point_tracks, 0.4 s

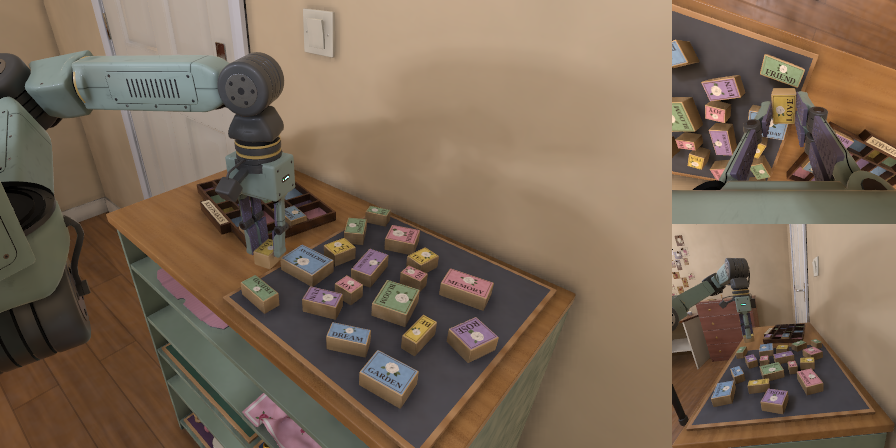R -108 28 695, 0 85 53, -89 -24 39, 29. Base. Camera 494, 0 -84 -53
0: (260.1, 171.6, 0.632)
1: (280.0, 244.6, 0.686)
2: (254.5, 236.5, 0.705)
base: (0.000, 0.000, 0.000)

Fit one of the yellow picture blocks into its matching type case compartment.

0: (239.5, 147.5, 0.707)
1: (258.3, 212.2, 0.769)
2: (236.6, 211.0, 0.773)
